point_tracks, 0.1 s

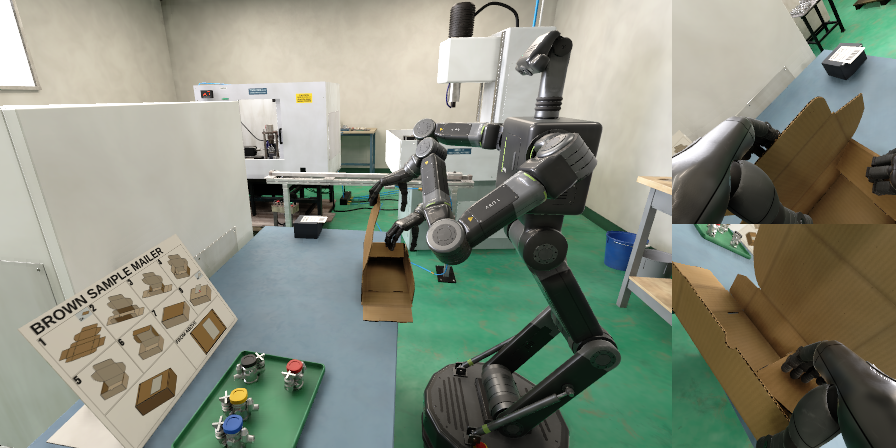R 248 89 1308, -20 95 23, -90 -9 -43, 78, tips 15 0 124, 21 93 126, 4 93 125, -12 95 122, -28 95 107. L 175 -65 1160, -10 91 39, 91 25 -34, 83, tips 15 2 124, 21 -96 125, 4 -96 125, -13 -97 122, -28 -97 106. Base. Camera 1409, -2 -94 -34
0: (409.0, 216.2, 1.281)
1: (411.5, 247.5, 1.329)
2: (390.2, 245.9, 1.287)
3: (0.015, 0.000, 0.124)
4: (0.021, 0.093, 0.126)
5: (0.004, 0.093, 0.125)
6: (-0.012, 0.095, 0.122)
7: (-0.028, 0.095, 0.107)
10: (393.6, 168.4, 1.113)
11: (402.6, 207.0, 1.143)
12: (372.9, 200.0, 1.177)
13: (0.015, 0.002, 0.124)
14: (0.021, -0.096, 0.125)
15: (0.004, -0.096, 0.125)
16: (-0.013, -0.097, 0.122)
17: (-0.028, -0.097, 0.106)
base: (0.000, 0.000, 0.000)

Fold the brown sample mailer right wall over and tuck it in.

0: (408.9, 216.7, 1.283)
1: (412.2, 247.5, 1.333)
2: (391.9, 247.4, 1.289)
4: (0.021, 0.094, 0.126)
5: (0.004, 0.088, 0.125)
6: (-0.012, 0.094, 0.122)
10: (393.6, 168.3, 1.114)
11: (402.6, 207.0, 1.143)
12: (372.9, 200.0, 1.178)
